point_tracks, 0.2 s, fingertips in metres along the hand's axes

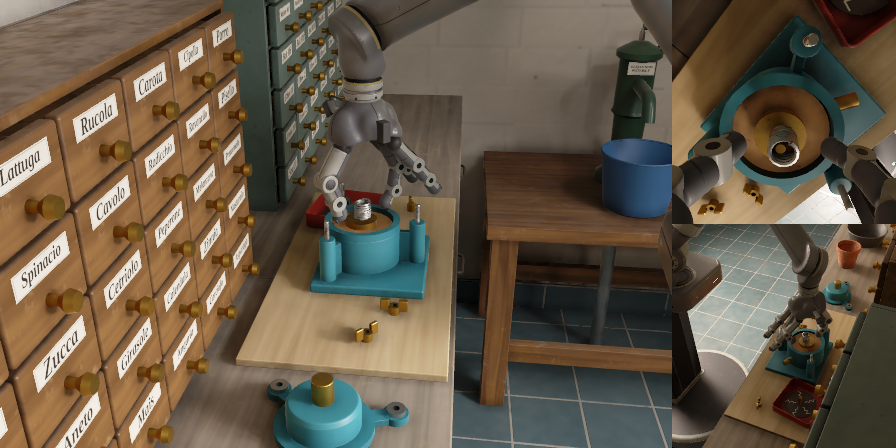R 44 -35 1201, 2 90 43, 85 -24 46, 66, tips 0 -46 176, 30 121 160, 0 43 178, -30 121 160. Camera 1453, -2 -90 -43
0: (362.0, 130.8, 1.149)
1: (339.9, 207.6, 1.181)
2: (384.0, 195.6, 1.221)
3 thumb: (0.000, -0.046, 0.176)
4 index: (0.030, 0.121, 0.160)
5 middle: (0.000, 0.043, 0.178)
6 ring: (-0.030, 0.121, 0.160)

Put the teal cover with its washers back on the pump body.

0: (361.5, 119.5, 1.139)
1: (338.9, 197.4, 1.171)
2: (384.1, 185.5, 1.211)
4 index: (0.030, 0.124, 0.157)
5 middle: (0.000, 0.044, 0.178)
6 ring: (-0.030, 0.124, 0.157)
